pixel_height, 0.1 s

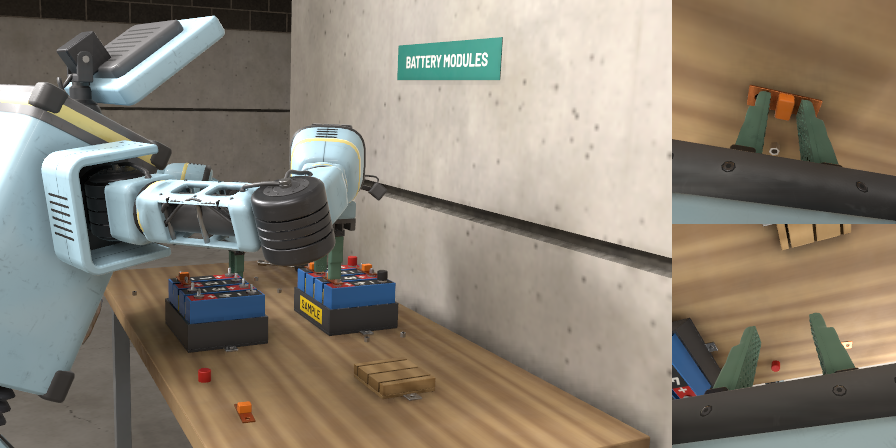R -7 298 1267, 0 100 -1, 42 0 -91, 48. L -242 478 1913, 0 100 -1, -46 0 89, 27. Base. Camera 495, 0 17 98, 100 -3 0

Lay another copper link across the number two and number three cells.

R326267196 L235275017500500500473 B500500500
